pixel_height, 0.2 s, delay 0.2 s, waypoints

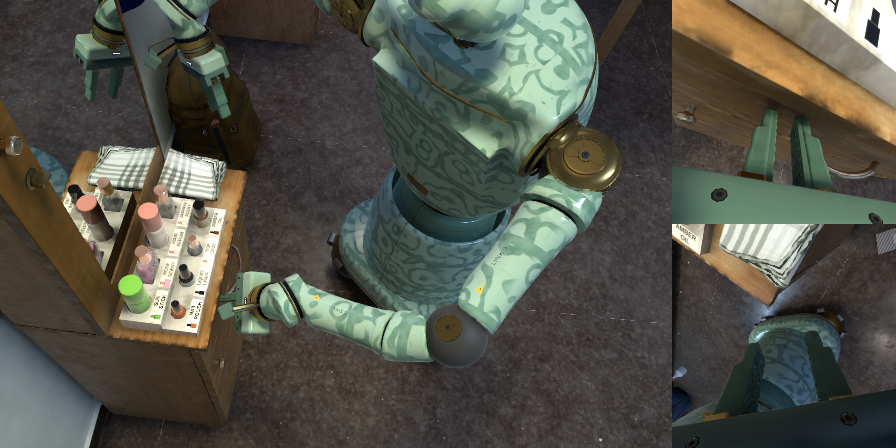R -166 877 789, 26 91 -31, -54 41 73, 36. L -139 1064 446, -65 72 24, -2 -34 94, 14. Base. Camera 1133, 7 85 52, 100 -8 0

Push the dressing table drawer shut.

R218107256500500500500 L227305071500500500499 B500500500
